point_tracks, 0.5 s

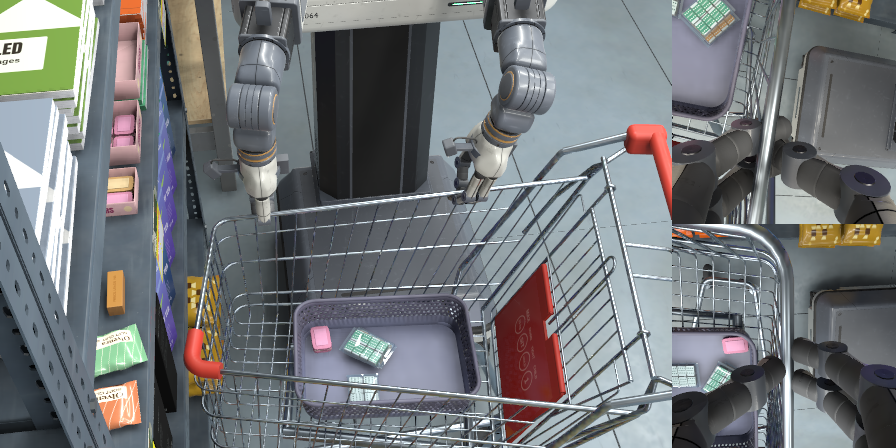R -118 -17 1487, 0 61 80, -13 -79 60, 1, tips 0 -8 144, 12 11 147, -12 10 147. L 203 -52 1514, -30 58 76, -20 -81 55, 0, tips 0 -6 140, 12 -3 144, -12 -2 144. Camera 1913, -1 -68 -73
0: (257.5, 164.1, 1.392)
1: (263.1, 217.8, 1.481)
2: (262.0, 207.6, 1.494)
3: (0.000, -0.008, 0.144)
4: (0.012, 0.011, 0.147)
5: (-0.012, 0.010, 0.147)
10: (489.2, 144.6, 1.423)
11: (456.4, 186.7, 1.520)
12: (459.7, 196.3, 1.509)
13: (0.000, -0.006, 0.140)
14: (0.012, -0.003, 0.144)
15: (-0.012, -0.002, 0.144)

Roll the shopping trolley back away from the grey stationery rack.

0: (256.5, 187.5, 1.358)
1: (262.6, 241.2, 1.446)
2: (260.9, 231.3, 1.459)
3: (0.000, 0.017, 0.128)
4: (0.012, -0.019, 0.131)
5: (-0.012, -0.018, 0.132)
10: (492.0, 156.9, 1.402)
11: (457.8, 199.9, 1.496)
12: (461.8, 209.8, 1.485)
13: (0.000, -0.025, 0.126)
14: (0.012, 0.014, 0.133)
15: (-0.012, 0.018, 0.133)
